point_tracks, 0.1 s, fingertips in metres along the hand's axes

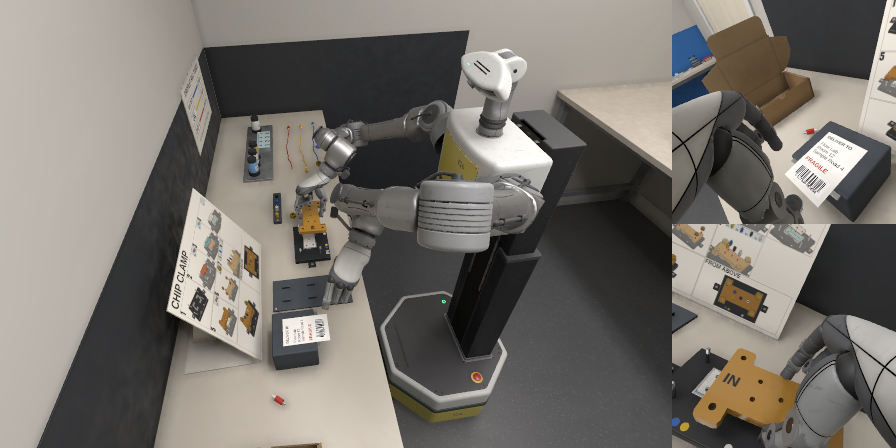R -88 -32 1235, -2 89 45, -99 6 -16, 34, tips 13 14 134, 16 80 135, 7 48 69, -11 45 61. L -15 174 891, -28 75 59, 27 -53 80, 34, tips 14 -16 125, 16 -86 127, 7 -47 80, -11 -43 71. Base. Camera 891, -2 -74 -67
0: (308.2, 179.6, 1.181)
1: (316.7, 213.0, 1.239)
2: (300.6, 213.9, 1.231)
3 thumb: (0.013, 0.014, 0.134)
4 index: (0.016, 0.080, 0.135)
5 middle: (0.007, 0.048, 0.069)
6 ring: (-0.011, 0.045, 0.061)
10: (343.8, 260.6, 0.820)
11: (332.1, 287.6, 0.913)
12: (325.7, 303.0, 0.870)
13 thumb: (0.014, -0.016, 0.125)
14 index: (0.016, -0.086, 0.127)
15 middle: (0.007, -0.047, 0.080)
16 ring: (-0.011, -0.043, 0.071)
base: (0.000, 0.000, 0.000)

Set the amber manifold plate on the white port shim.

0: (303.4, 188.5, 1.158)
1: (312.4, 222.9, 1.208)
2: (300.4, 224.0, 1.204)
3 thumb: (0.014, 0.036, 0.131)
4 index: (0.019, 0.059, 0.131)
5 middle: (0.007, 0.048, 0.068)
6 ring: (-0.011, 0.046, 0.061)
10: (343.9, 260.7, 0.820)
11: (332.2, 287.6, 0.913)
12: (325.8, 303.1, 0.870)
13 thumb: (0.013, -0.015, 0.125)
14 index: (0.016, -0.085, 0.126)
16 ring: (-0.011, -0.043, 0.070)
